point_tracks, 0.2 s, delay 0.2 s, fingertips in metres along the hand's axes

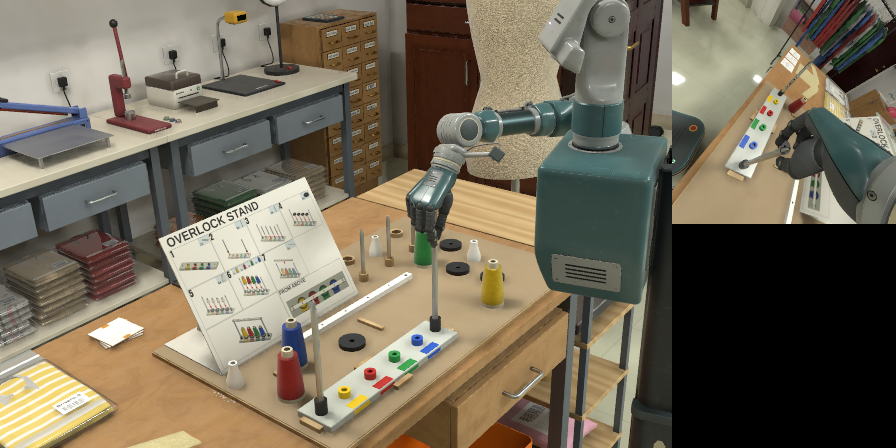R 198 28 1645, 5 91 40, -67 33 -66, 5, tips 9 32 124, 22 59 126, 7 45 70, -10 41 62, -21 40 56. Base. Camera 941, -6 -91 -40
0: (433.6, 180.8, 1.597)
1: (437.4, 234.6, 1.653)
2: (429.9, 238.8, 1.636)
3 thumb: (0.009, 0.032, 0.124)
4 index: (0.022, 0.059, 0.126)
5 middle: (0.007, 0.045, 0.070)
6 ring: (-0.010, 0.041, 0.062)
7 little: (-0.021, 0.040, 0.056)
base: (0.000, 0.000, 0.000)

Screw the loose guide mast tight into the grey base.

0: (433.7, 180.8, 1.596)
1: (436.6, 235.0, 1.651)
2: (430.7, 238.4, 1.638)
3 thumb: (0.017, 0.050, 0.121)
4 index: (0.021, 0.040, 0.121)
5 middle: (0.007, 0.045, 0.069)
7 little: (-0.022, 0.040, 0.056)
